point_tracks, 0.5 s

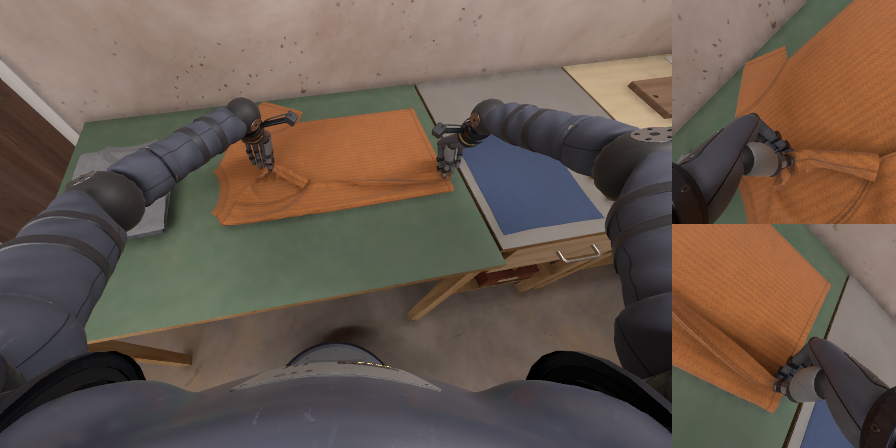R 313 -154 811, 6 75 66, -16 -65 75, 0, tips 15 38 126, 21 52 126, 4 51 126, -13 47 121, -28 49 110. L -194 -174 811, 4 69 72, 16 71 -69, 0, tips 16 -41 125, 21 -54 127, 3 -50 125, -12 -47 122, -28 -49 110. Base. Head 0 60. Camera 1492, 0 -50 -87
0: (451.0, 130.8, 0.732)
1: (443.5, 172.2, 0.804)
2: (440.4, 168.8, 0.819)
3: (0.015, 0.038, 0.126)
4: (0.021, 0.052, 0.126)
5: (0.004, 0.051, 0.126)
6: (-0.013, 0.047, 0.121)
7: (-0.028, 0.049, 0.110)
10: (259.0, 124.6, 0.725)
11: (268.7, 165.4, 0.804)
12: (268.7, 161.6, 0.818)
13: (0.016, -0.041, 0.125)
14: (0.021, -0.054, 0.127)
15: (0.003, -0.050, 0.125)
16: (-0.012, -0.047, 0.122)
17: (-0.028, -0.049, 0.110)
base: (0.000, 0.000, 0.000)
head: (-0.001, 1.051)

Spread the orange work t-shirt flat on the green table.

0: (450.3, 131.4, 0.736)
1: (443.0, 172.7, 0.807)
2: (439.9, 169.4, 0.822)
3: (0.020, 0.074, 0.109)
4: (0.019, 0.031, 0.117)
5: (0.005, 0.042, 0.121)
10: (259.9, 127.2, 0.734)
11: (269.4, 167.4, 0.814)
12: (269.4, 163.6, 0.828)
13: (0.019, -0.075, 0.108)
14: (0.019, -0.033, 0.117)
15: (0.005, -0.042, 0.120)
